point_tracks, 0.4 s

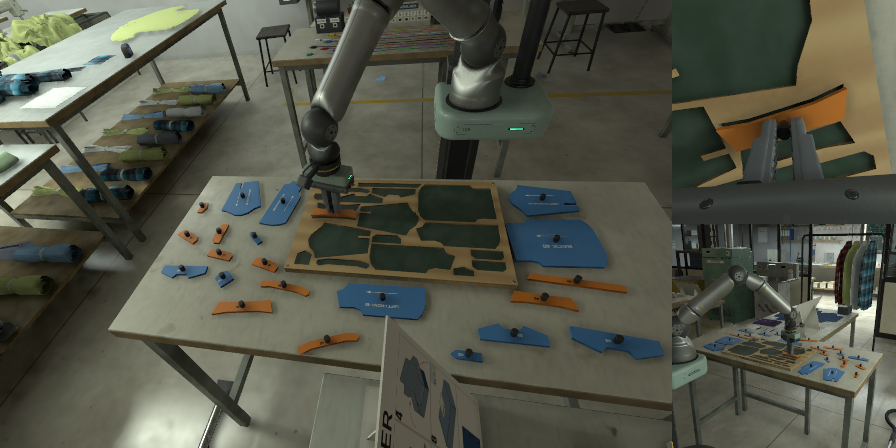R -7 -43 854, 12 70 71, -91 -21 37, 11. Base. Camera 616, -12 -70 -71
0: (325.6, 167.2, 0.769)
1: (337.9, 207.1, 0.848)
2: (326.9, 204.8, 0.859)
base: (0.000, 0.000, 0.000)

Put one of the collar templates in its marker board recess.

0: (326.0, 169.7, 0.774)
1: (336.2, 208.7, 0.855)
2: (329.1, 207.2, 0.862)
